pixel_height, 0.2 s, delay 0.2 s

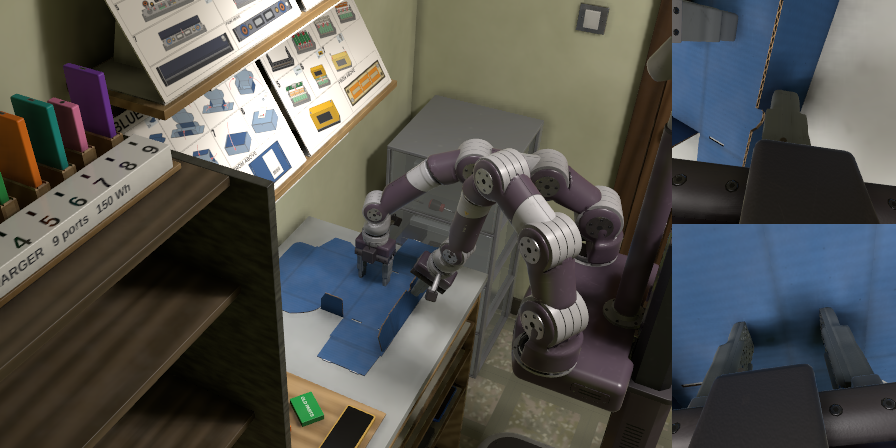R 92 1332 1540, 0 100 0, -88 0 48, 59. L 195 1287 1436, -33 87 36, 82 45 -36, 0. Base. Camera 1347, 0 60 80, 100 1 0

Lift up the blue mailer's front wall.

R374278004500500500501 L431305058479506478520 B500500500
